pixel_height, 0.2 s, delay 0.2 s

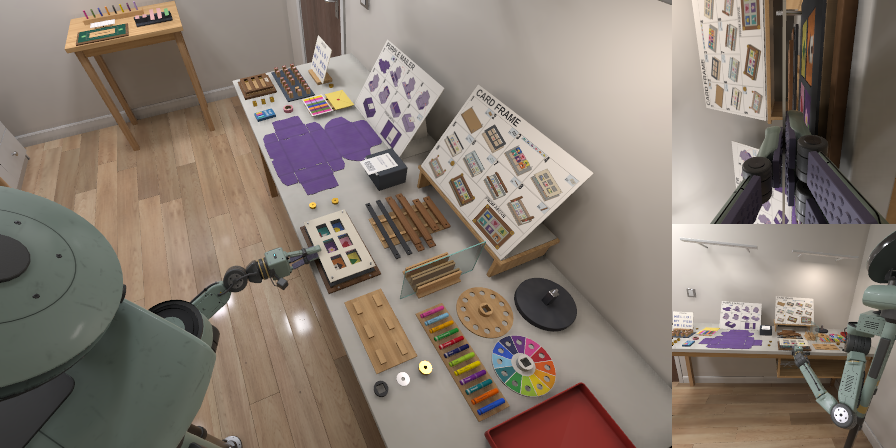R -99 883 621, 93 0 37, 0 100 0, 1. Base. Camera 920, -3 77 63, 100 4 0

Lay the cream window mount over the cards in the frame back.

R314251035500500500499 B500500500
